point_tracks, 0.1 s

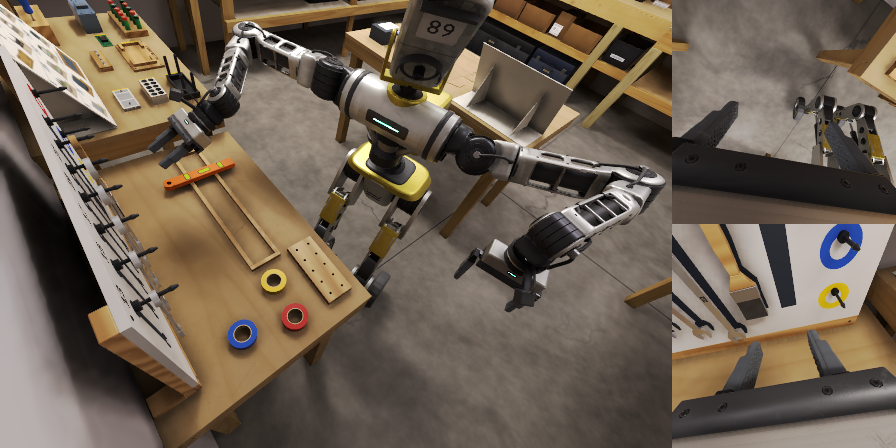R -441 -172 751, -75 66 -6, -63 -68 38, 58. L 323 142 653, -16 59 79, -81 -54 24, 110. Base. Camera 760, 16 -59 -79
0: (196.1, 123.7, 0.759)
1: (165.3, 163.7, 0.736)
2: (152.6, 145.3, 0.766)
10: (518.7, 261.0, 0.558)
11: (456.3, 271.0, 0.669)
12: (511.8, 306.4, 0.637)
base: (0.000, 0.000, 0.000)

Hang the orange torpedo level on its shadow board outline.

0: (197.3, 121.1, 0.797)
1: (178.0, 164.3, 0.804)
2: (165.8, 147.4, 0.834)
10: (518.7, 261.0, 0.558)
11: (456.3, 271.0, 0.668)
12: (511.8, 306.4, 0.637)
